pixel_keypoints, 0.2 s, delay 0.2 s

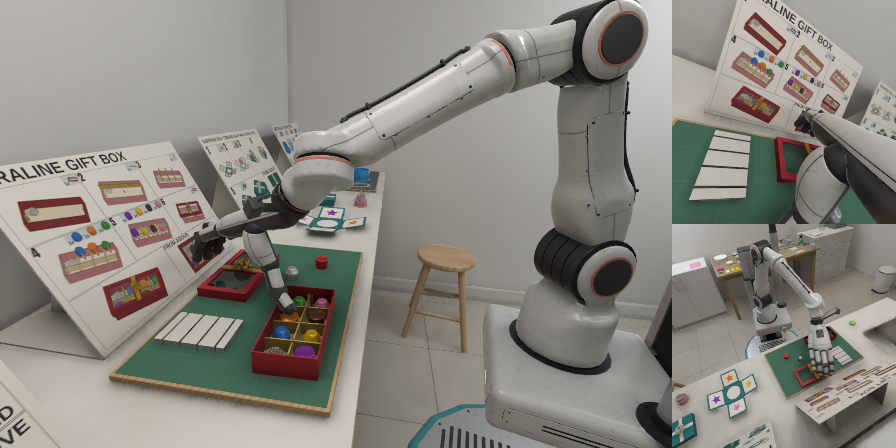R -176 120 605, -15 94 31, -81 -29 51, 136, tips 21 -53 149, 30 184 147, 5 185 148, -18 186 143, -44 180 115. Base. Camera 358, 3 -94 -33

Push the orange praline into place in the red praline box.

R407507501t500500499i500500500m500500500r500500500l500500500 B500500500
